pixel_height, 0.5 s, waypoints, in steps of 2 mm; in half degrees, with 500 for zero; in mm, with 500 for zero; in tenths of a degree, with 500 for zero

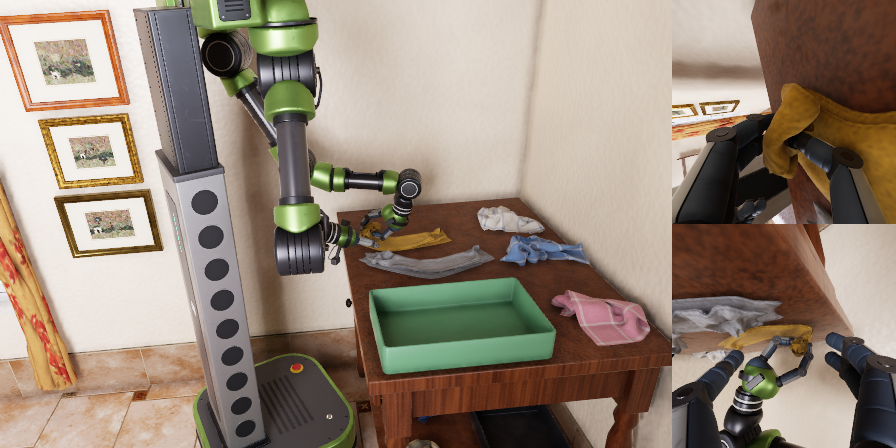R 31 719 1357, 41 56 72, -87 0 49, 90, tips 0 -54 145, 12 53 147, -12 53 147. L 64 748 1490, -72 56 40, 49 83 -27, 0, tips 0 6 140, 12 -10 145, -12 -11 145. Base. Camera 1542, -2 43 90, 100 5 0

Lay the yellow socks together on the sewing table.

R358241412500500500501t500500500i500500500m500500500 L368229398490501483514t500512506i500495502m500496502 B500500500
